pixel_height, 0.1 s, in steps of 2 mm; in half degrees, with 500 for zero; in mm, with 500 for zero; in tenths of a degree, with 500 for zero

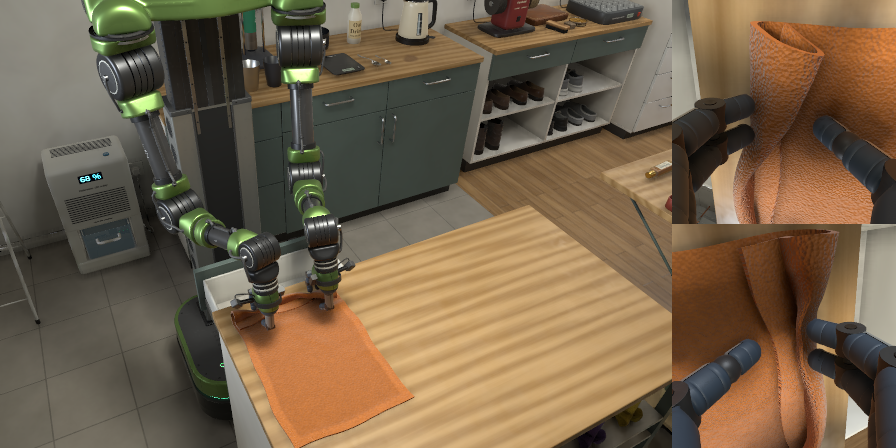R -167 1069 972, -19 91 36, -41 -41 81, 31, tips 0 -25 145, 12 24 146, -12 24 146. L -21 1069 1038, -16 94 31, 42 35 -84, 40, tips 0 29 146, 12 -28 147, -12 -28 147. Base. Camera 1901, 1 62 78, 100 -2 0

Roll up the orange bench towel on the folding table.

R259311415493500496506t500497500i500503500m500503500 L316293416494500497506t500503500i500497500m500496500 B500500500
